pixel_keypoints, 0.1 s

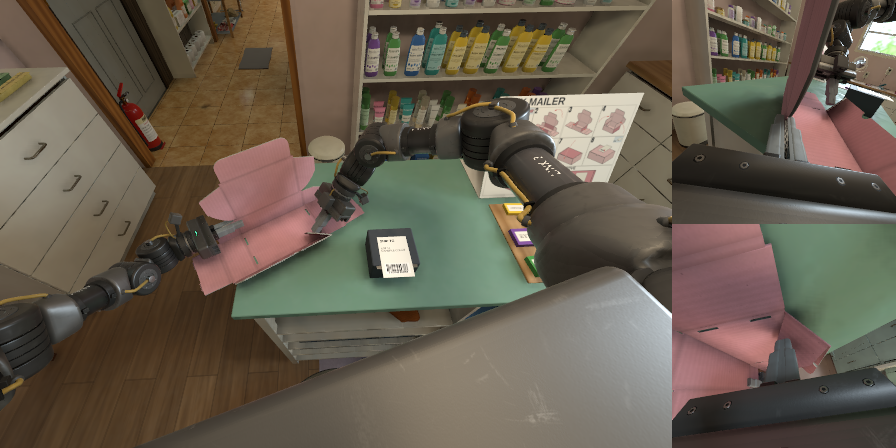R -54 11 747, -53 74 42, 56 67 -49, 0. L -277 -4 746, 83 -40 38, 55 68 -49, 3. Base. Camera 658, 0 -58 -81

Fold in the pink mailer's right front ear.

R501454504474495512484512494 L359525502403499505401494499 B500500500
